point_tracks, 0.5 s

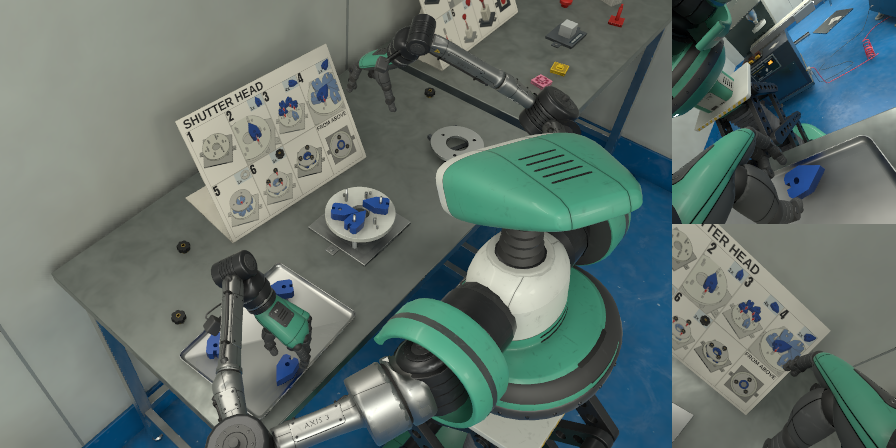R 81 -290 1493, 0 66 75, -75 -49 44, 96, tips 15 -12 123, 23 106 124, 6 106 125, -10 40 66, -21 39 60. L -90 253 1251, 0 66 75, -89 -33 30, 30, tips 15 -16 124, 15 -77 126, 6 -43 74, -10 -40 66, -21 -39 59. Base. Camera 1152, 0 -66 -75
0: (373.0, 49.7, 1.403)
1: (391.1, 105.8, 1.467)
2: (351.2, 85.0, 1.518)
3: (0.015, -0.012, 0.123)
4: (0.023, 0.106, 0.124)
5: (0.006, 0.106, 0.125)
6: (-0.010, 0.040, 0.066)
7: (-0.021, 0.039, 0.060)
10: (283.8, 321.4, 1.161)
11: (276.2, 351.0, 1.258)
12: (299.0, 361.3, 1.243)
13: (0.015, -0.016, 0.124)
14: (0.015, -0.077, 0.126)
15: (0.006, -0.043, 0.074)
16: (-0.010, -0.040, 0.066)
17: (-0.021, -0.039, 0.059)
base: (0.000, 0.000, 0.000)

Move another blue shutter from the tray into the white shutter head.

0: (373.0, 49.7, 1.403)
1: (391.1, 105.8, 1.467)
2: (351.2, 85.1, 1.518)
10: (284.9, 327.9, 1.177)
11: (282.6, 359.3, 1.270)
12: (293.4, 364.2, 1.263)
13: (0.015, -0.025, 0.124)
14: (0.016, -0.063, 0.124)
15: (0.006, -0.044, 0.074)
16: (-0.010, -0.040, 0.065)
17: (-0.021, -0.040, 0.058)
